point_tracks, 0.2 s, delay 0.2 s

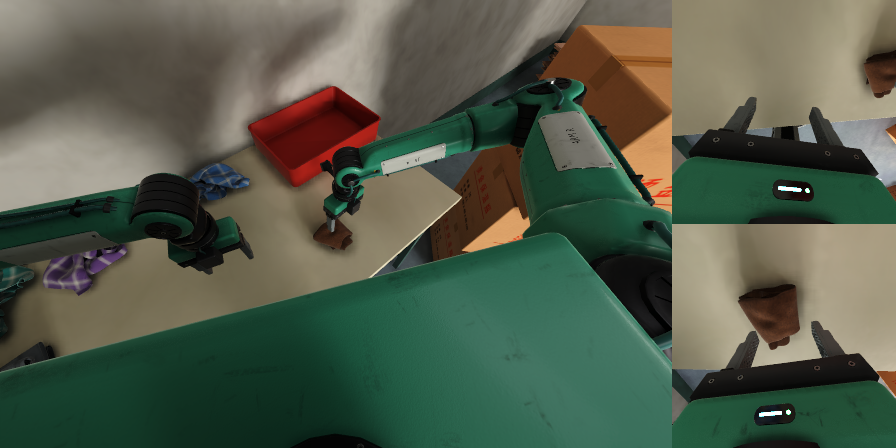R 16 -15 692, -6 54 84, 70 -58 42, 79. L -235 81 500, 0 50 86, 92 -34 20, 79. Base. Head -14 60. Camera 684, 0 -50 -87
0: (343.9, 192.1, 0.592)
1: (328.8, 227.5, 0.671)
2: (351.2, 209.1, 0.713)
10: (199.7, 234.6, 0.396)
11: (250.3, 251.5, 0.509)
12: (204.5, 268.3, 0.490)
base: (0.000, 0.000, 0.000)
head: (-0.249, 1.049)

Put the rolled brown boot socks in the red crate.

0: (346.8, 200.0, 0.643)
1: (329.5, 234.0, 0.709)
2: (349.7, 218.2, 0.762)
10: (200.2, 234.5, 0.396)
11: (250.7, 251.4, 0.509)
12: (204.9, 268.2, 0.490)
